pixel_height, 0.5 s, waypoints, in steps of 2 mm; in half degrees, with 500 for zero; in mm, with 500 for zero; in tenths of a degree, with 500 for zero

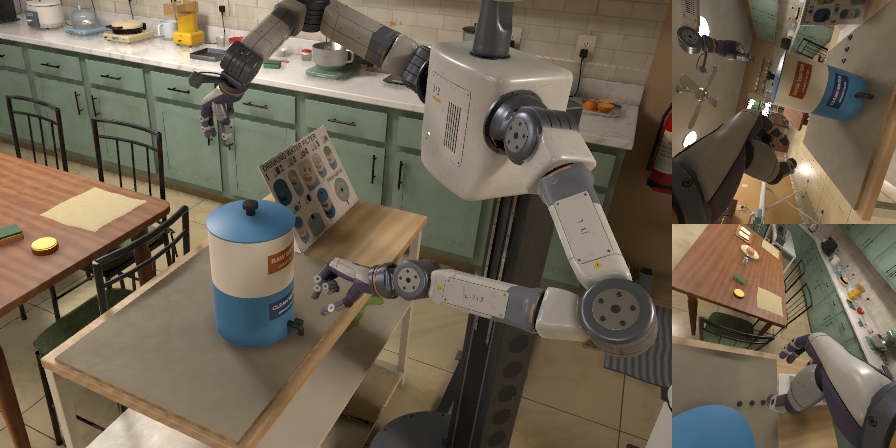R -269 509 1325, 0 100 0, -63 0 78, 60, tips 15 9 125, 24 84 125, 6 85 126, -10 40 66, -22 39 59. L -8 695 927, -67 74 -5, 45 35 -82, 13, tips 15 -28 124, 15 -67 126, 6 -44 74, -10 -40 66, -22 -39 59. Base. Camera 1776, 1 49 87, 100 -3 0

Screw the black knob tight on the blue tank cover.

R216135633500500501501t501499500i500500500m500500500r500500499l500500500 L321301540500500500501t500500500i500500499m500500500r500500500l500500500 B500500500
